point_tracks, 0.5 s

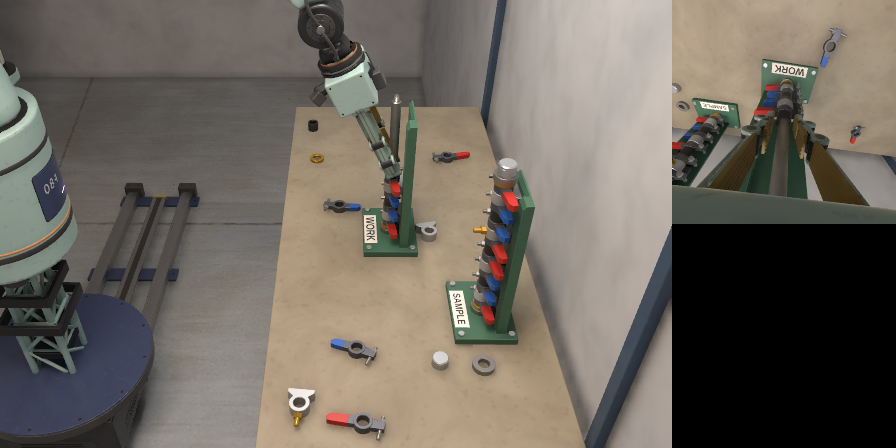R 114 -134 1395, 42 71 57, 1 -63 78, 37. Base. Camera 977, -1 -78 -63
0: (366.7, 114.1, 1.327)
1: (389.5, 167.3, 1.373)
2: (388.0, 152.3, 1.418)
base: (0.000, 0.000, 0.000)

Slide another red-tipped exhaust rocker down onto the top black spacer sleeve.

0: (363.7, 111.0, 1.322)
1: (384.3, 165.1, 1.370)
2: (382.9, 150.6, 1.413)
